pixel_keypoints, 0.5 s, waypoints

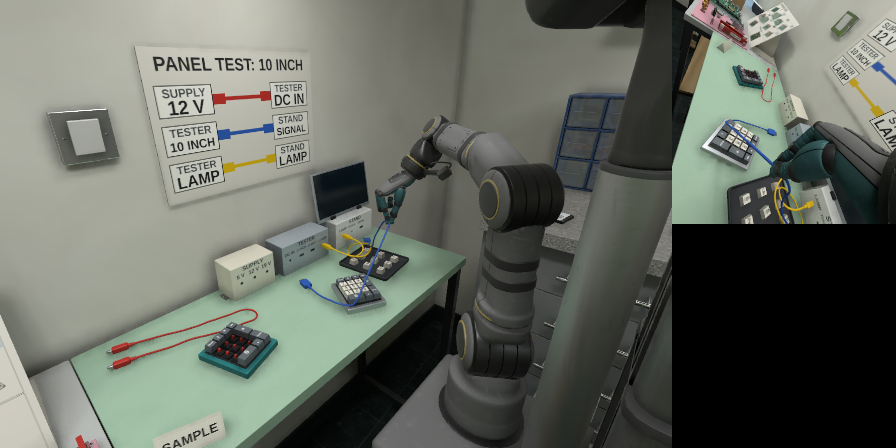R 124 -11 816, 2 92 40, -100 4 -4, 0, tips 13 36 105, 15 42 105, 5 38 52. Base. Camera 481, -2 -92 -39

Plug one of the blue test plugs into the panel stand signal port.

R586413539586485537579486537t501517493i502483493m500500500 B500500500
